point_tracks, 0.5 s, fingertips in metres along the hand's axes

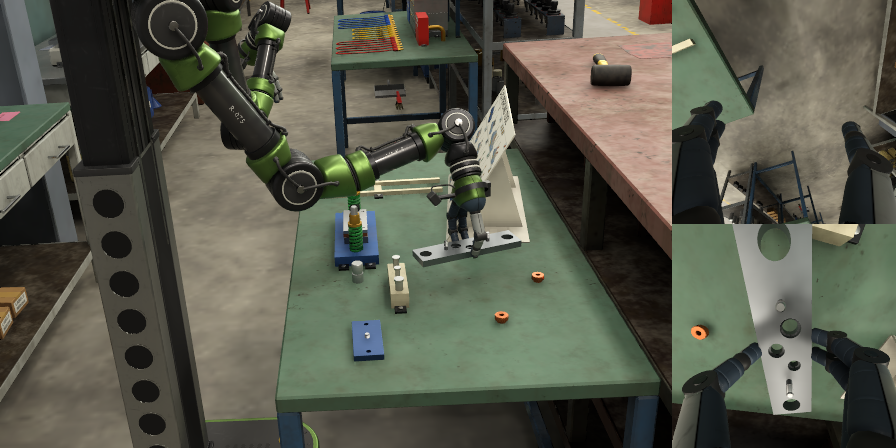R 272 41 1610, 6 90 43, -29 -40 87, 50, tips 0 -32 145, 12 35 147, -12 35 147. L -231 -377 2233, 0 84 55, -91 -22 34, 126, tips 0 75 145, 12 -74 147, -12 -74 147. Base. Camera 822, -6 -91 -41
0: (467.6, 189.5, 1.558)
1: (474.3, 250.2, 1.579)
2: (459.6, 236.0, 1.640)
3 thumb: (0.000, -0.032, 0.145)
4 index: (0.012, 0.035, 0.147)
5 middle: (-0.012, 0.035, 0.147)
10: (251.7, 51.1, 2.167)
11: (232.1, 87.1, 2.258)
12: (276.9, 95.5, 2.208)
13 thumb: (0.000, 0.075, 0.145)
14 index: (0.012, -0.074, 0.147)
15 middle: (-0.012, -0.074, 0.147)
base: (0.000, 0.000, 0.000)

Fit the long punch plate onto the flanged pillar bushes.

0: (442.4, 166.5, 1.607)
1: (451.4, 223.3, 1.637)
2: (433.1, 215.4, 1.678)
3 thumb: (0.000, -0.006, 0.136)
4 index: (0.012, 0.013, 0.141)
5 middle: (-0.012, 0.013, 0.142)
10: (251.6, 51.1, 2.167)
11: (232.0, 87.1, 2.258)
12: (276.8, 95.4, 2.208)
